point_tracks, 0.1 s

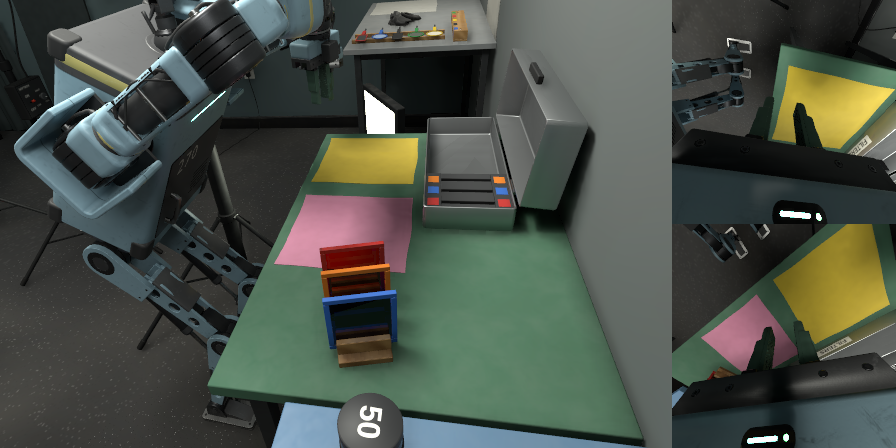R -33 -279 937, 8 79 61, 53 -55 64, 27. L -33 -352 1190, 8 88 47, 97 4 -24, 28. Base. Camera 542, -9 -81 -58
0: (313.7, 35.7, 0.864)
1: (313.7, 98.0, 0.922)
2: (325.8, 90.1, 0.952)
10: (318.8, 47.9, 1.134)
11: (331.4, 94.4, 1.184)
12: (314.6, 94.9, 1.196)
base: (0.000, 0.000, 0.000)

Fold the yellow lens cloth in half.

0: (311.7, 47.3, 0.880)
1: (311.3, 106.9, 0.944)
2: (324.8, 99.6, 0.968)
10: (319.8, 51.1, 1.138)
11: (331.8, 97.3, 1.189)
12: (316.3, 97.8, 1.199)
